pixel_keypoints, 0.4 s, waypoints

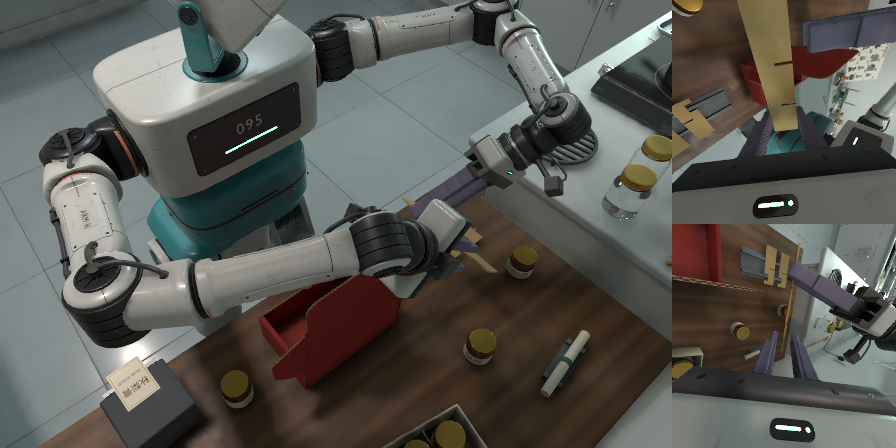R 193 47 787, 56 10 83, 55 -79 -28, 25. L 154 -21 882, -73 53 43, -56 -9 -83, 45. Base. Camera 928, 0 -62 -78

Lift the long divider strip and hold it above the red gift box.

R594539505616561504634528504 L647421500581478503594484495 B500500500
